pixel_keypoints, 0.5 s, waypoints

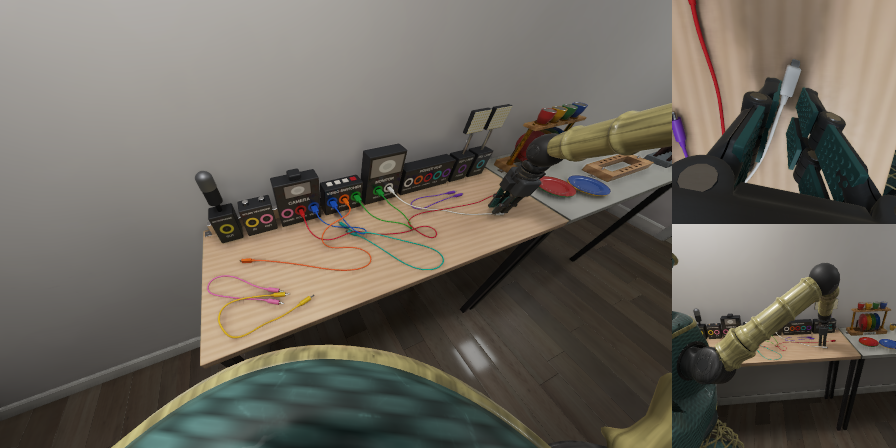R 583 -63 797, 3 60 80, 5 80 -60, 18. Base. Head 5 46. Camera 1416, 0 -70 -72

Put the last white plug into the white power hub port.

R678444531654472531660487524 B500500500
